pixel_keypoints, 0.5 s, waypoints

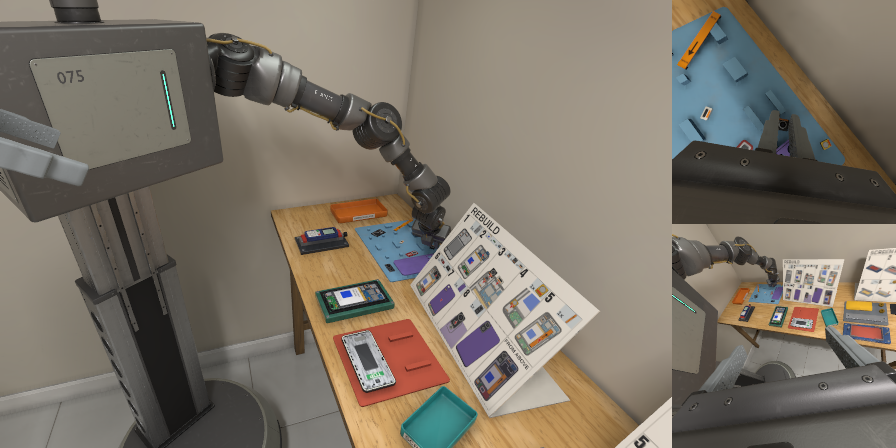R -275 -71 368, 59 22 78, 67 41 -62, 110. L 324 66 1249, 28 47 84, 85 28 -44, 15. Base. Camera 719, 2 -86 -51

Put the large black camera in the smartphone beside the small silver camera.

R092300501 L591483469595514474587512468 B500500500
